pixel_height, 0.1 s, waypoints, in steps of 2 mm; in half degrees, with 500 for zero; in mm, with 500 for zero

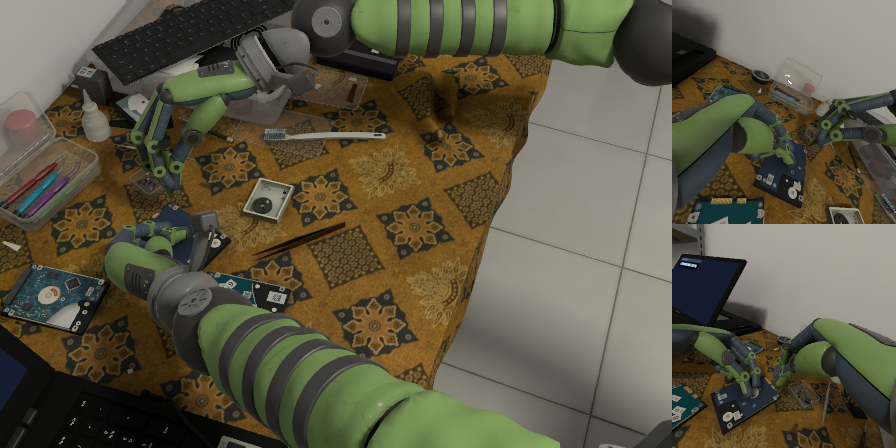R -190 654 597, -37 83 -42, -91 -42 -3, 0, tips 14 37 146, 22 46 143, 5 51 143. L -191 694 544, 9 57 82, 100 -4 -8, 0, tips 15 -32 146, 22 -51 144, 0 -33 81. Camera 1453, 0 78 63, 100 0 0

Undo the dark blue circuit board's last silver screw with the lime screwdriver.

R173177399501501500500t500518498i499496498m500486493 L172236378499500502500t497503500i500500500m501500501
